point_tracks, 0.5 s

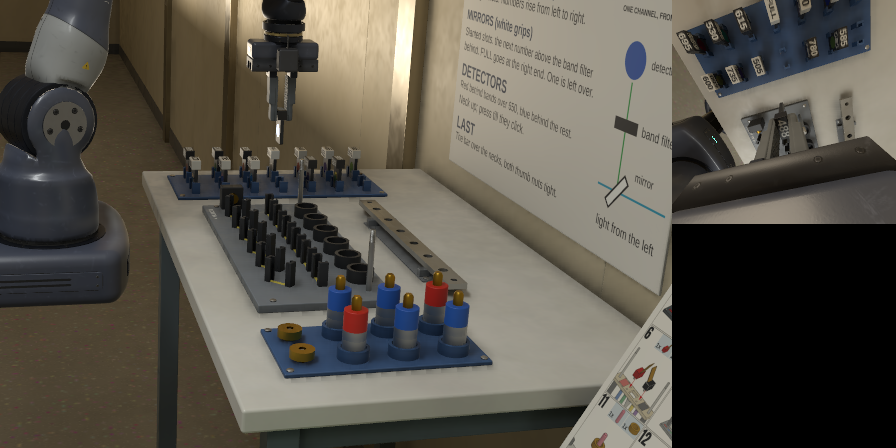R -93 -186 1759, -5 95 30, 96 -3 28, 15. Base. Camera 505, 6 -95 -29
0: (282.2, 40.1, 1.722)
1: (269.3, 112.1, 1.754)
2: (289.6, 112.0, 1.763)
base: (0.000, 0.000, 0.000)

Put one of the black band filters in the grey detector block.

0: (275.0, 66.9, 1.635)
1: (265.9, 142.2, 1.667)
2: (278.4, 142.1, 1.673)
